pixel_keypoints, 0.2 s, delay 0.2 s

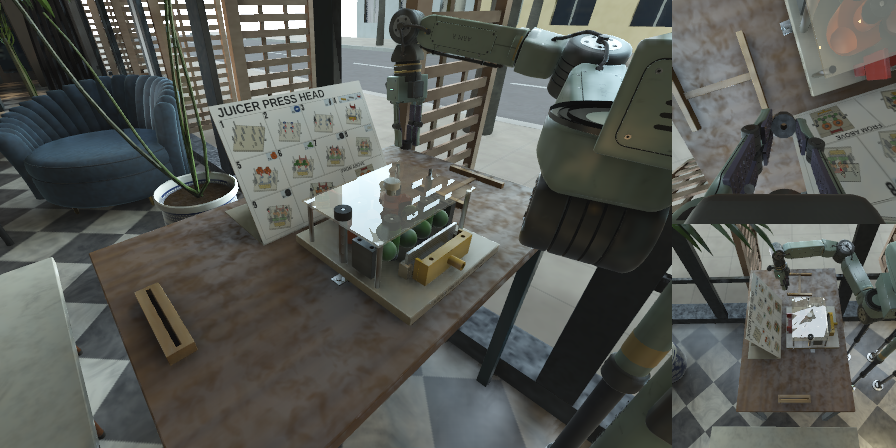R 178 -219 840, 7 90 43, -93 22 -31, 29. Base. Camera 422, -1 -84 -54

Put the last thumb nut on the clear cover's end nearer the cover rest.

R573293443577367461571374444 B500500500
